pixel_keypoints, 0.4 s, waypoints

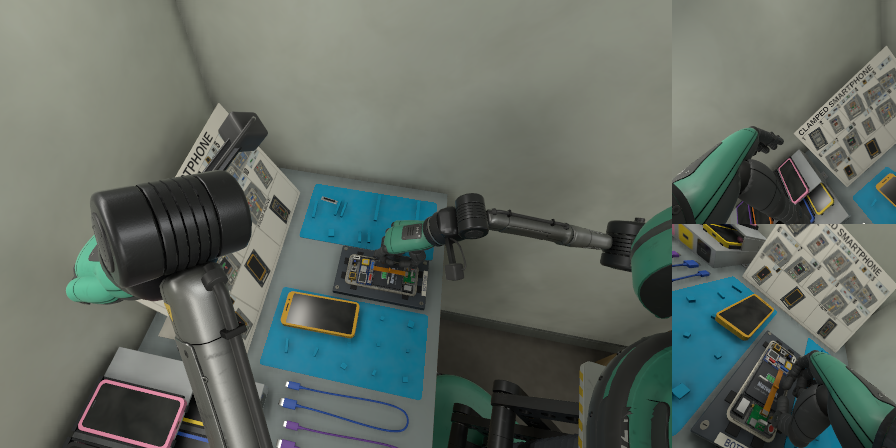R 132 89 813, 1 55 83, -98 -17 12, 2, tips 18 35 105, 18 60 107, 6 43 74, -10 40 66, -21 40 59. L -177 65 393, 1 55 83, 94 29 -20, 96, tips 15 12 123, 21 -106 124, 4 -106 125, -13 -107 122, -28 -104 102. Base. Camera 1617, -1 -55 -84

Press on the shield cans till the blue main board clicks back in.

R558512504557557503544554504t500499500i500499500m500500500r501500500l500499500 L273497502380618501288565502 B500500500
